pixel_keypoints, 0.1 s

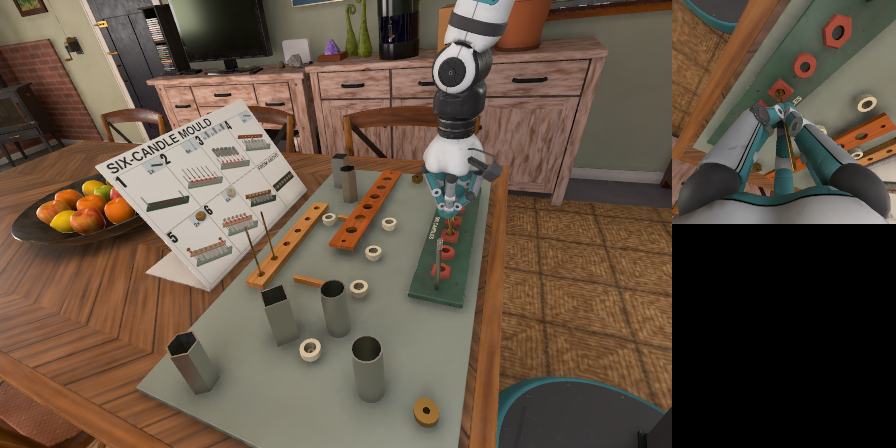R 217 -31 639, 11 82 56, -81 -26 53, 0, tips 0 -7 147, 6 -2 150, 4 7 151, -5 7 151, -8 -2 148. Base. Camera 455, -12 -82 -56

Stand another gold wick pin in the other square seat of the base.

R617385496617475496607471496t499505497i490504495m494491496r507489495l506501497 B500500500
